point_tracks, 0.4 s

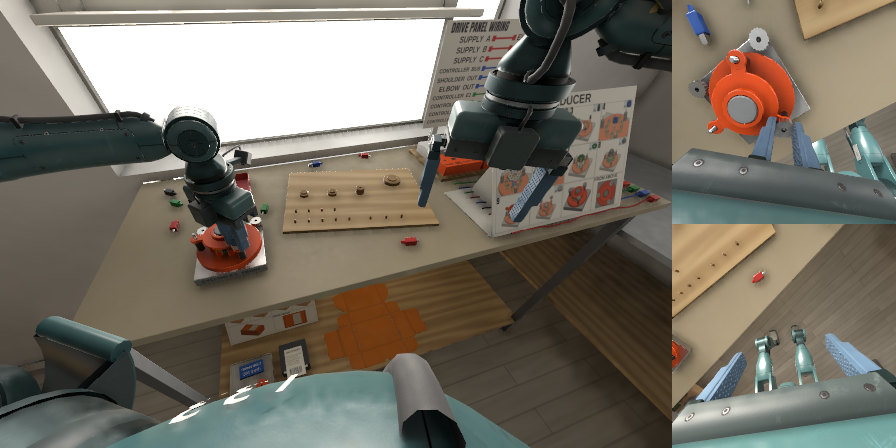R 181 -28 330, 0 73 68, 97 18 -19, 110. L -190 32 467, 0 73 68, 87 34 -36, 23. Base. Camera 424, 0 -73 -68
0: (513.0, 109.7, 0.248)
1: (419.3, 195.0, 0.342)
2: (522.1, 210.6, 0.318)
10: (214.8, 187.9, 0.385)
11: (244.0, 244.1, 0.459)
12: (227.8, 235.9, 0.475)
base: (0.000, 0.000, 0.000)

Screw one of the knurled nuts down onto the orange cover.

0: (513.1, 109.1, 0.248)
1: (419.3, 194.6, 0.342)
2: (522.1, 210.2, 0.317)
10: (214.9, 187.9, 0.385)
11: (243.6, 248.0, 0.452)
12: (228.3, 232.3, 0.482)
